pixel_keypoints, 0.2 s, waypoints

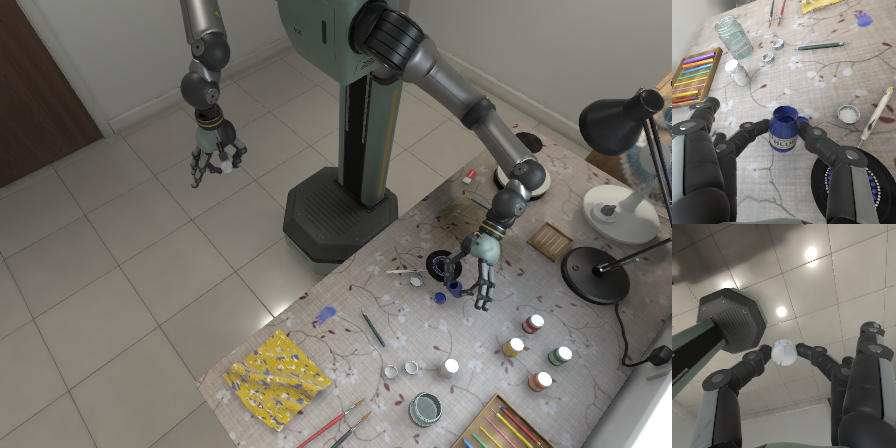R -279 -148 1010, 0 55 83, -89 38 -25, 24, tips 0 -22 144, 23 89 140, 0 20 146, -23 78 145. L 297 153 978, -49 86 14, -59 -45 67, 27, tips 0 23 144, 23 -78 145, 0 -21 146, -23 -78 145. Camera 965, 0 -55 -83

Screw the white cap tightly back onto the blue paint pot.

R378360500396410498385416502t500514495i500501499m500479492r500500500 L649530504614584489625596501t500473488i500500500m500540478r500499499
